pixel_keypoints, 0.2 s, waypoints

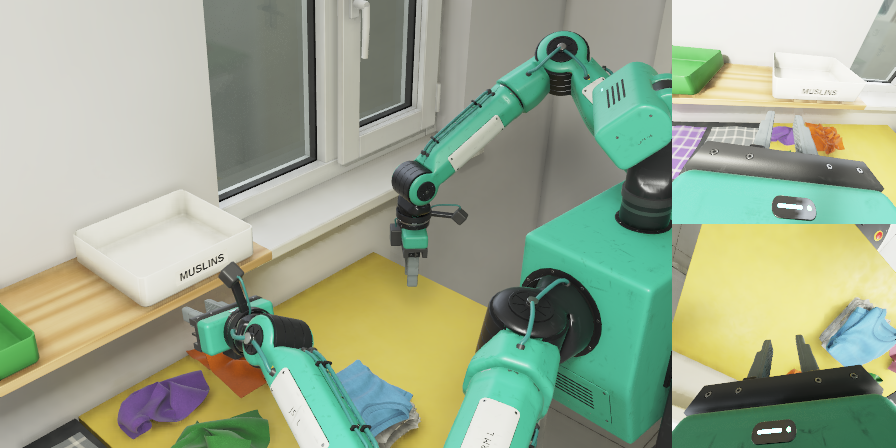R 153 104 1697, 1 87 49, 2 49 -87, 34. L -204 131 1250, -61 -12 78, 78 -25 58, 28. Base. Camera 1907, 0 -87 -49

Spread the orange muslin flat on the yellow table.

R572501502567566502571588503 L406665505387638510359650513 B500500500
